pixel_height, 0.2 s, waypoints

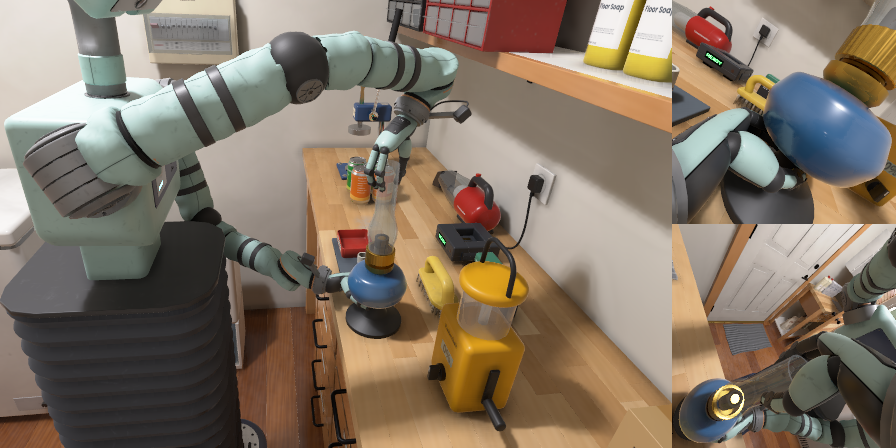R 106 300 710, 0 100 0, -79 0 -61, 30, tips 14 18 104, 20 59 105, 5 60 105. L 106 577 714, 60 17 -78, -79 0 -61, 31, tips 13 -18 104, 17 -59 105, 3 -62 106. Base. Camera 622, 2 48 88, 100 -4 0

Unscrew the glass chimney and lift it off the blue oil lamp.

R387180322500447500485t500518495i499492498m500492497 L374301045500500500485t503483496i500510498m500505499 B500500500
